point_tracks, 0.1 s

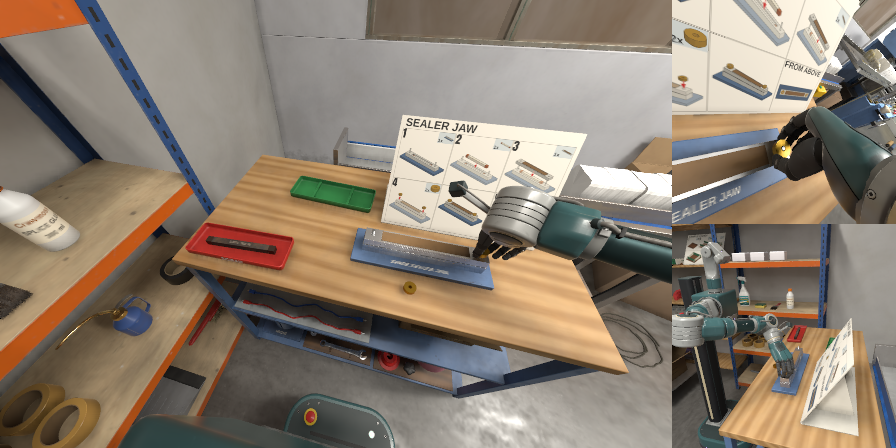R 342 61 526, 0 65 76, 82 -44 38, 21, tips 16 30 124, 21 66 125, 4 66 125, -13 60 122, -28 62 109. Base. Camera 518, 0 -66 -75
0: (511.6, 214.2, 0.435)
1: (475.8, 253.3, 0.518)
2: (485.8, 245.0, 0.534)
3: (0.016, 0.030, 0.124)
4: (0.021, 0.066, 0.125)
5: (0.004, 0.066, 0.125)
6: (-0.013, 0.060, 0.122)
7: (-0.028, 0.062, 0.109)
base: (0.000, 0.000, 0.000)

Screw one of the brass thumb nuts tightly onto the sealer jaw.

0: (512.5, 213.7, 0.436)
1: (476.6, 249.5, 0.525)
2: (487.3, 248.5, 0.527)
3: (0.017, 0.050, 0.117)
4: (0.021, 0.054, 0.122)
5: (0.004, 0.058, 0.123)
